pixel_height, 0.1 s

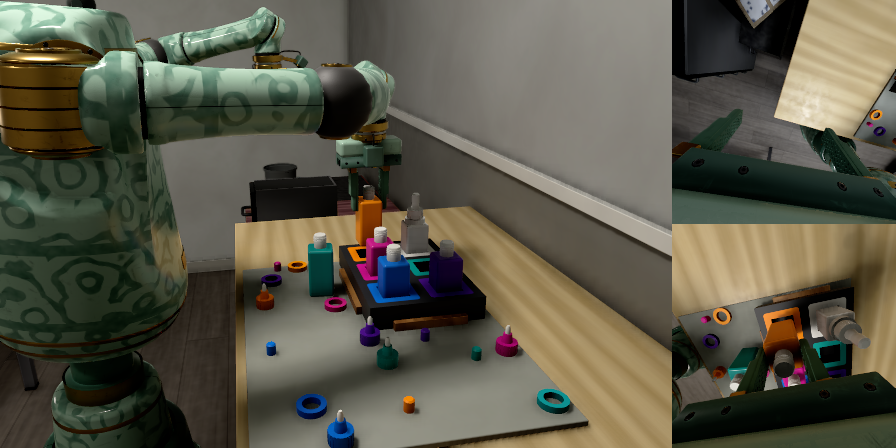R 55 299 980, 0 100 0, 98 0 20, 42. L -158 196 1328, 1 100 0, 24 0 -97, 110. Base. Camera 449, -1 33 94, 100 2 0

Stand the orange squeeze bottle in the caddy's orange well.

R368207139500502500486 L271120254 B500500500
